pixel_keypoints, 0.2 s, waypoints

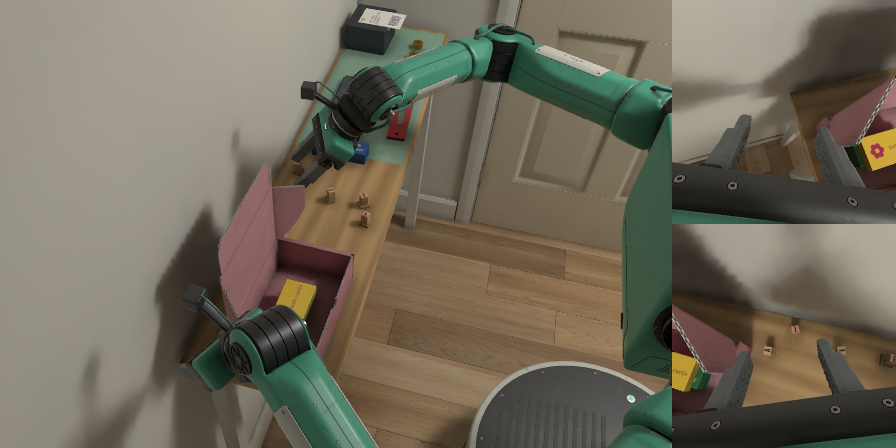R -67 -101 1188, -63 57 52, -13 -75 65, 65. L -182 184 916, -51 22 83, 64 -54 54, 65. Base. Camera 975, 0 -68 -74

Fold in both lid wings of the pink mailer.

R503363491464450492460403492 L404670510396651509350705511 B500500500
